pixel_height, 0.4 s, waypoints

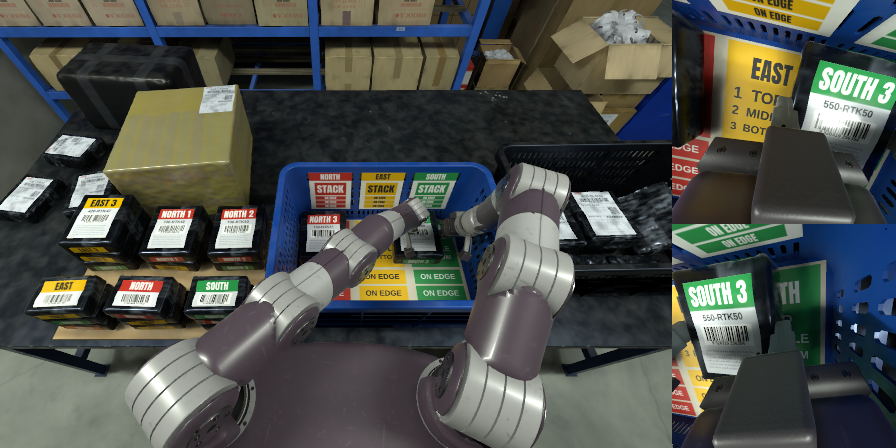R 338 831 535, -17 92 36, 98 15 9, 0. L 172 829 544, -8 93 36, 100 8 3, 0. Base. Head 0 55. Camera 890, 0 82 57, 100 0 0

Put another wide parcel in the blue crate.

R443232068500499502500 L388230063502503492500 B500500500
